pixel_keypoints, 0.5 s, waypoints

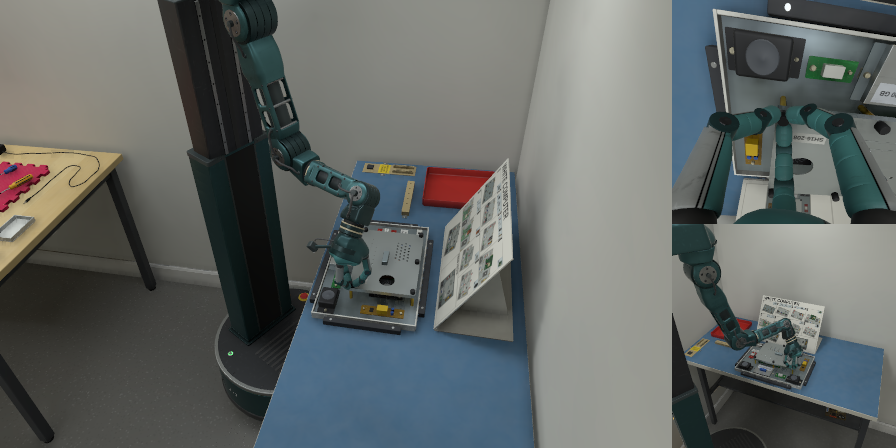R 38 151 1386, 5 78 62, 58 -53 62, 8, tips 0 -13 151, 10 6 151, -11 6 151. Base. Camera 1043, -5 -79 -62

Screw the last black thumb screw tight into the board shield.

R513533499507588500519581497t500497500i502502500m498501500 B500500500
